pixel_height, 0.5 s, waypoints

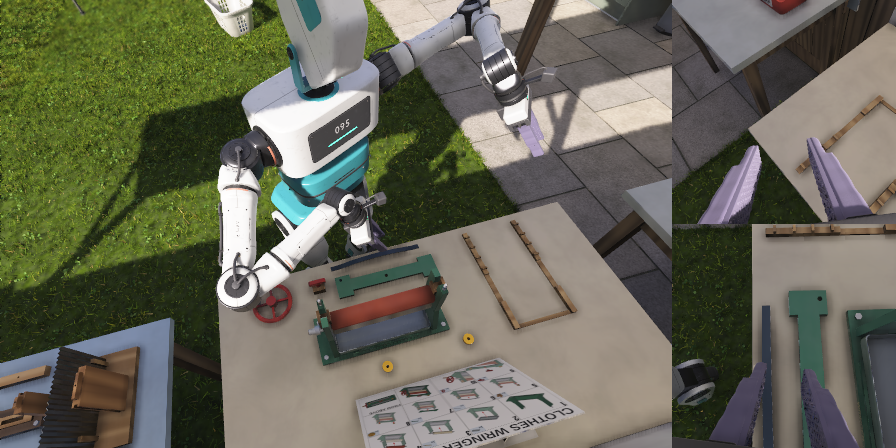R 56 861 489, 41 91 7, 7 5 -100, 37. L 486 670 660, 58 79 -20, -32 0 -95, 49. Base. Camera 1017, -8 84 54, 100 9 0

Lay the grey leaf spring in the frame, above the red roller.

R381243086496481492500 L536143347 B500500500
